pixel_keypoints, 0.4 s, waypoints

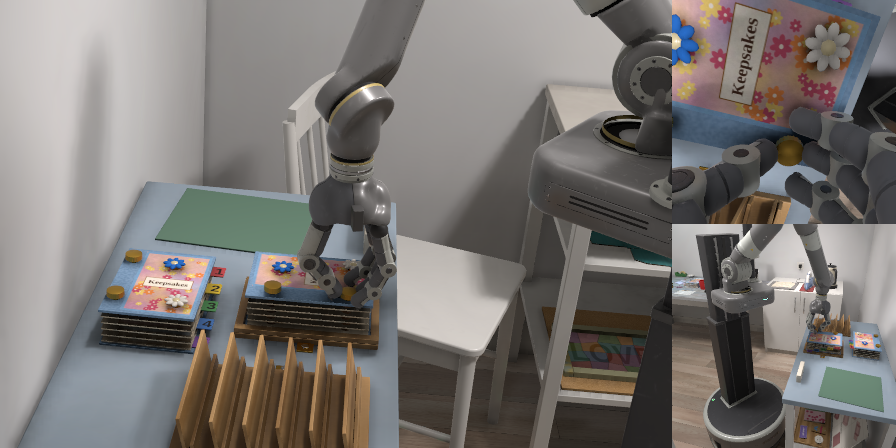R 14 88 1560, -4 89 46, 99 -4 16, 19, tips 0 -17 174, 30 13 175, 0 25 178, -30 13 175. Base. Camera 866, 7 -89 -45

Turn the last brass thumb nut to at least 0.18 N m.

R513478504503588507517594497t500510497i500499500m500485497r500499500 B500500500
